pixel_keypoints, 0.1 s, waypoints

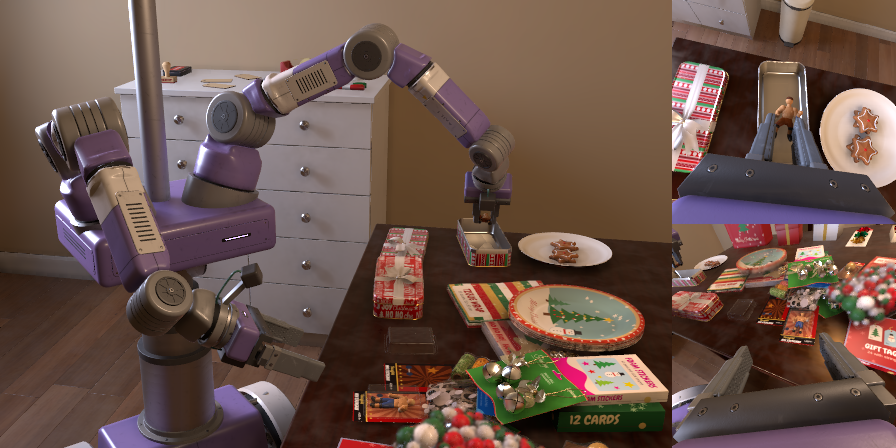R -48 185 1108, 83 36 43, 32 32 -89, 94. L 326 -18 1675, 10 58 81, 98 6 -16, 26. Camera 1409, 0 -94 -34

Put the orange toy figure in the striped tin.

R393653500455663500477719500 L652435515659486514640484513
